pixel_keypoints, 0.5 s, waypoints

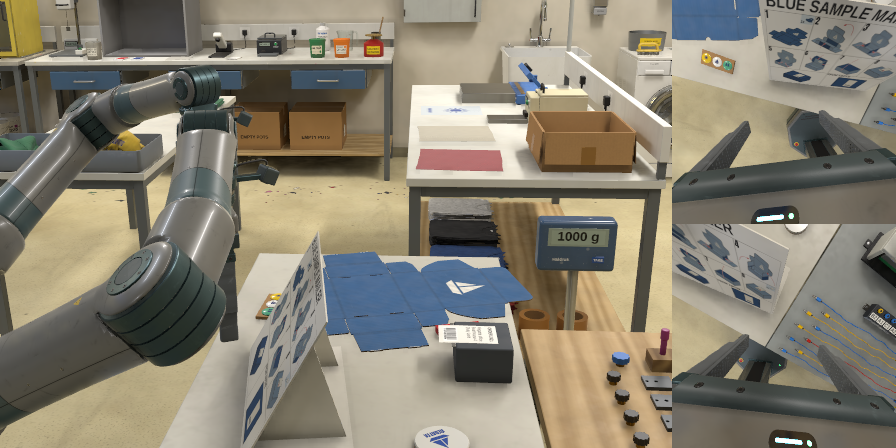R -168 127 1183, 2 95 33, 31 31 -90, 128. L -247 -6 1566, 2 95 33, 31 30 -90, 128. Base. Camera 1617, -2 -95 -33

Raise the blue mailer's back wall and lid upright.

R379513503376600502394661502 L367405502378512502366478502 B531550488
